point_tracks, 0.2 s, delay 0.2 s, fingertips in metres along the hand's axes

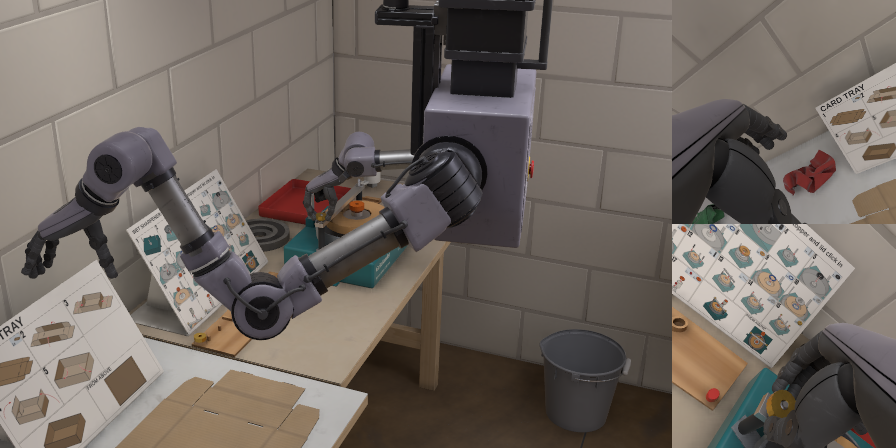R -40 -23 2418, 2 91 42, -93 -14 34, 22, tips 14 27 124, 22 64 125, 5 65 125, -12 42 56, -28 39 52. L -412 69 1440, 1 90 43, 97 9 -22, 96, tips 15 12 123, 26 -105 124, 5 -106 125, -16 -106 122, -40 -102 103. Base. Camera 1202, -1 -90 -43
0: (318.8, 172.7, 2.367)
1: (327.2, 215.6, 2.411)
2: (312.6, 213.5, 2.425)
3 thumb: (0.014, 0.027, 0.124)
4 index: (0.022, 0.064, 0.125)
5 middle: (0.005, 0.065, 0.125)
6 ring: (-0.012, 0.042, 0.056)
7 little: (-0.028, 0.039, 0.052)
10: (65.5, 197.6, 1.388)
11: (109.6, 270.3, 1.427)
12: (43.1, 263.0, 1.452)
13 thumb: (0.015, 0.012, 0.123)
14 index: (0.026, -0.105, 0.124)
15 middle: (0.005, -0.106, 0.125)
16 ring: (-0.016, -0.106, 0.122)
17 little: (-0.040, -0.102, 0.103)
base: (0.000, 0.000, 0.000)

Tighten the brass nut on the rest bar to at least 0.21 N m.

0: (318.4, 172.8, 2.369)
1: (320.7, 216.4, 2.408)
2: (317.4, 212.4, 2.432)
3 thumb: (0.017, 0.046, 0.118)
4 index: (0.021, 0.055, 0.123)
5 middle: (0.005, 0.056, 0.122)
6 ring: (-0.012, 0.043, 0.056)
7 little: (-0.027, 0.040, 0.051)
10: (65.3, 197.4, 1.388)
11: (109.3, 270.2, 1.427)
12: (42.9, 262.9, 1.452)
